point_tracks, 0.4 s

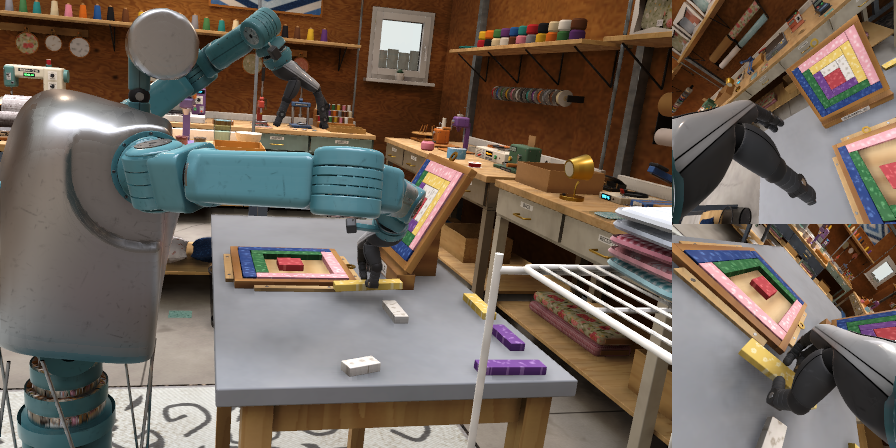R 60 120 1200, -8 97 22, -20 -23 95, 11, tips 17 28 107, 17 64 108, 7 43 67. L -79 -231 1397, -8 97 23, -87 4 -48, 96, tips 15 12 123, 21 -106 124, 4 -106 125. Base. Camera 411, 8 -97 -23
0: (371.6, 224.8, 1.173)
1: (367.8, 287.1, 1.185)
2: (363.9, 281.8, 1.215)
3: (0.017, 0.028, 0.107)
4: (0.017, 0.064, 0.108)
5: (0.007, 0.043, 0.067)
10: (304.2, 67.3, 1.370)
11: (277.0, 120.4, 1.369)
12: (323.0, 122.5, 1.425)
13: (0.015, 0.012, 0.123)
14: (0.021, -0.106, 0.124)
15: (0.004, -0.106, 0.125)
base: (0.000, 0.000, 0.000)

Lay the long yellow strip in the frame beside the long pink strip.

0: (345.3, 204.7, 1.199)
1: (340.6, 264.9, 1.216)
2: (338.5, 262.0, 1.235)
3: (0.017, 0.033, 0.104)
4: (0.019, 0.057, 0.106)
5: (0.007, 0.043, 0.065)
10: (304.1, 67.3, 1.370)
11: (277.0, 120.4, 1.369)
12: (322.9, 122.5, 1.425)
